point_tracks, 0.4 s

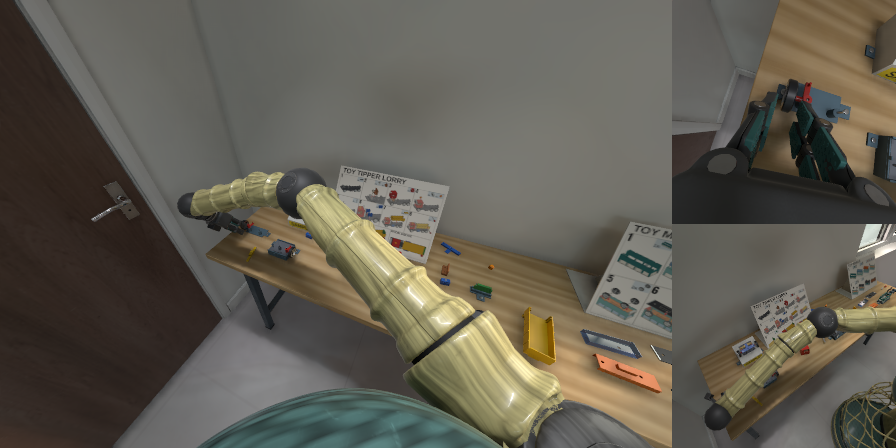R -423 14 967, 27 33 90, 91 22 -35, 28. Base. Head -16 40. Camera 676, 0 -77 -64
0: (216.2, 216.2, 0.858)
1: (232.8, 225.0, 0.975)
2: (241.3, 227.5, 0.959)
base: (0.000, 0.000, 0.000)
head: (-0.278, 0.698)

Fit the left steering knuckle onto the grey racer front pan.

0: (216.9, 216.6, 0.861)
1: (235.9, 225.8, 0.973)
2: (239.4, 226.8, 0.966)
head: (-0.277, 0.697)
